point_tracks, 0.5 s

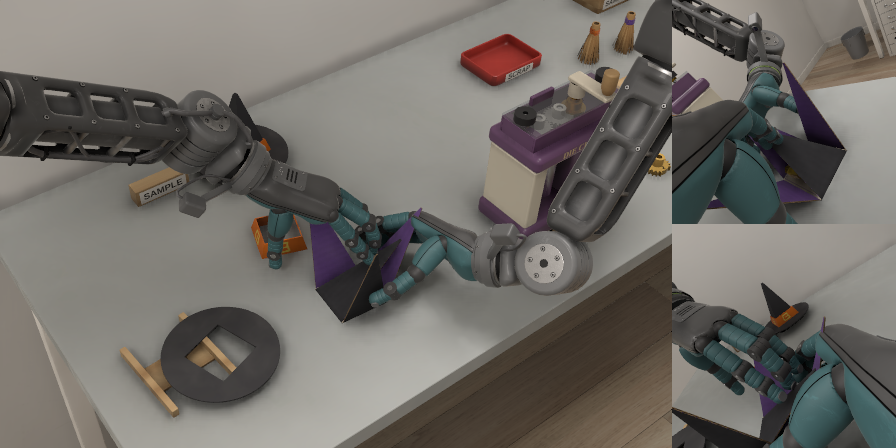R 39 53 1081, -88 45 12, -25 -67 70, 82, tips 15 -2 124, 21 95 125, 4 95 125, -12 95 121. L -17 40 1088, 20 72 66, -98 9 20, 96, tips 16 12 123, 21 -106 124, 5 -108 123, -13 -107 121. Base. Camera 826, 0 -72 -69
0: (456.6, 221.6, 1.067)
1: (379.4, 297.1, 1.046)
2: (356.2, 237.7, 1.117)
3: (0.015, -0.002, 0.124)
4: (0.021, 0.095, 0.125)
5: (0.004, 0.095, 0.125)
6: (-0.012, 0.095, 0.121)
10: (298.6, 182.0, 1.009)
11: (275.2, 259.5, 1.100)
12: (367.7, 252.1, 1.077)
13: (0.016, 0.012, 0.123)
14: (0.021, -0.106, 0.124)
15: (0.005, -0.108, 0.123)
16: (-0.013, -0.107, 0.121)
base: (0.000, 0.000, 0.000)

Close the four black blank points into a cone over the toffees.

0: (447.2, 220.9, 1.064)
1: (370.0, 297.0, 1.043)
2: (347.0, 237.2, 1.114)
3: (0.016, -0.001, 0.124)
4: (0.021, 0.094, 0.126)
6: (-0.012, 0.096, 0.121)
10: (299.9, 189.4, 1.015)
11: (274.2, 265.6, 1.106)
12: (366.6, 259.8, 1.084)
13: (0.015, 0.012, 0.123)
14: (0.020, -0.105, 0.124)
15: (0.003, -0.106, 0.127)
